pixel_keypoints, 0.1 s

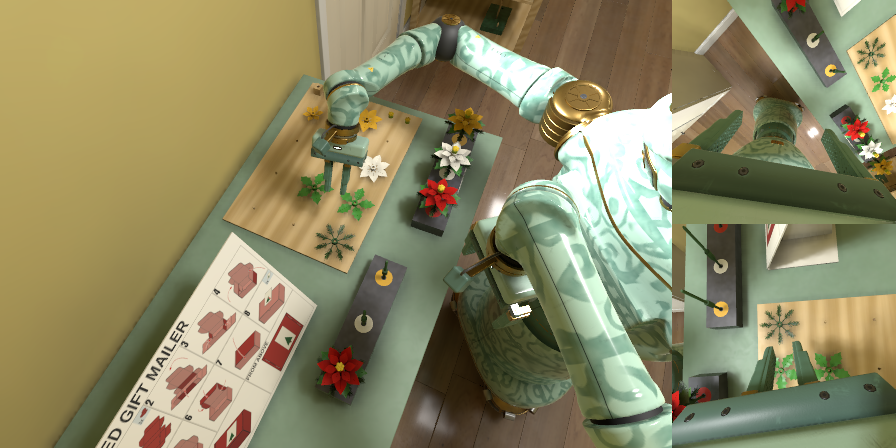R -1 -83 941, -9 79 60, -96 -23 15, 25. L 226 91 645, 4 45 89, -24 -86 45, 110. Base. Camera 1696, -4 -45 -89

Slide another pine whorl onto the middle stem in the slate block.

R503346543508422539490417538 L673543500631532500665650500 B500500500
